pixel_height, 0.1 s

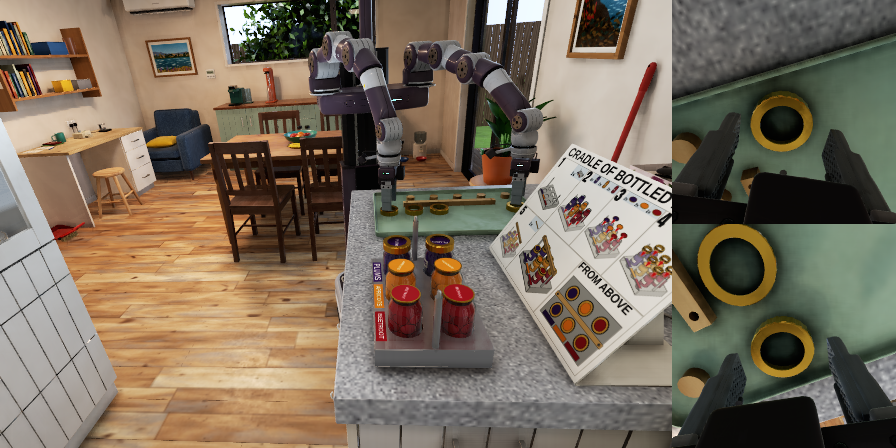R 140 434 1058, 0 100 1, -31 1 -95, 71. L 529 430 1031, 2 100 -5, -51 -3 -86, 71. Base. Camera 480, -3 43 90, 100 6 0

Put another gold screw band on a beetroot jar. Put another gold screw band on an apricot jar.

R388204035 L517197042500500500500 B500500500
